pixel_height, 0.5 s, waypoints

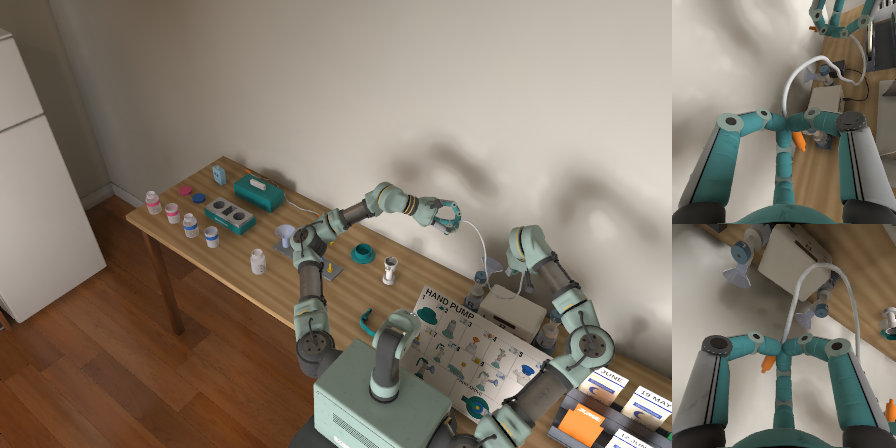R 553 1077 1030, 29 85 45, -83 -1 55, 0, tips 0 -13 131, 5 3 135, -5 2 135. L 385 1036 1175, 93 36 -5, -8 7 -99, 0, tips 0 13 132, 6 -2 134, -4 -3 134. Base. Camera 1468, 1 67 75, 100 -1 0

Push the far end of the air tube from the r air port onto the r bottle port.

R522266391501500499506t500512492i482489481m519489481 L457221432500500500506t500489493i480509483m518511482 B508478502
